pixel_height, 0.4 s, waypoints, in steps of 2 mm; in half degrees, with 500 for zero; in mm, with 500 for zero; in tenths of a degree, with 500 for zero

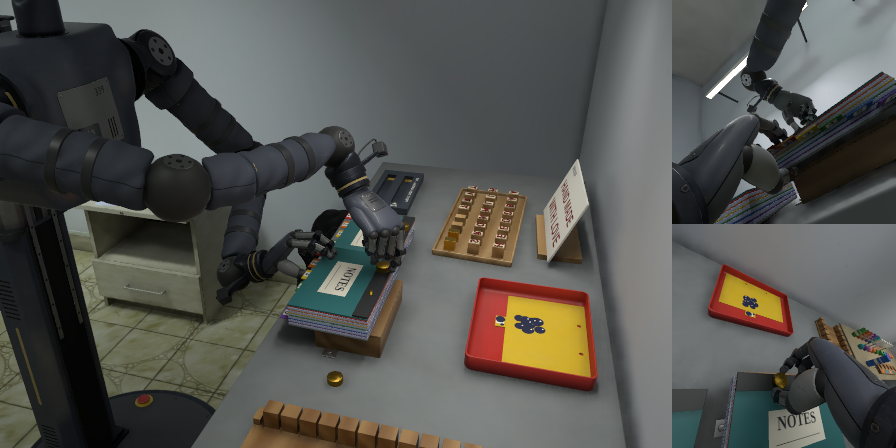R 76 543 925, 0 100 0, 70 0 -71, 13, tips 15 27 124, 16 67 126, 7 44 64, -10 41 57, -22 40 52. L -25 585 989, 93 19 -30, -18 98 5, 35, tips 16 -23 124, 24 -73 125, 7 -73 124, -11 -43 56, -22 -42 51. Base. Camera 1433, -1 45 89, 100 2 0

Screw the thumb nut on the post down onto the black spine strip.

R382261444501413500502t500498500i500501500m500499505r500500502l501499502 L327264424501500501485t506450472i497526492m499522492r500500500l501501501 B500500500
